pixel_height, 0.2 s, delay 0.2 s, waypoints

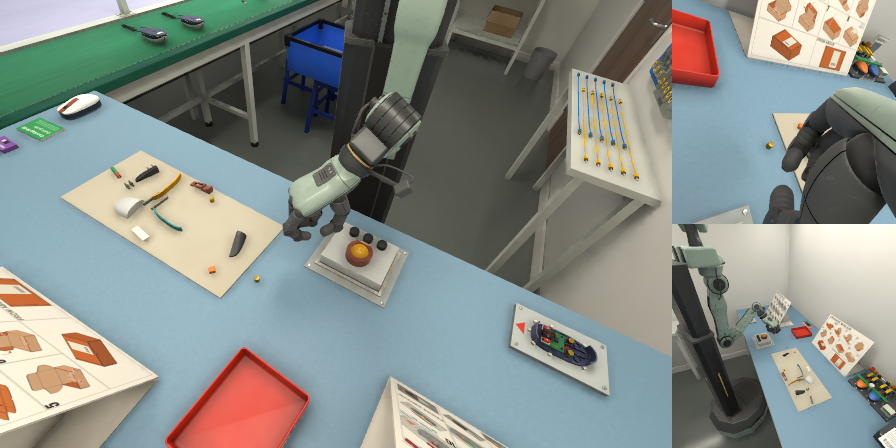R 14 498 382, 1 100 -3, -95 0 -31, 7, tips 22 38 129, 24 75 131, 8 52 90, -13 48 80. Base. Camera 621, 9 76 64, 99 -11 0

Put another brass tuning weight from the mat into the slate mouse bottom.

R255205110502536501500t500500500i500500500m500500500r500500500 B500500500
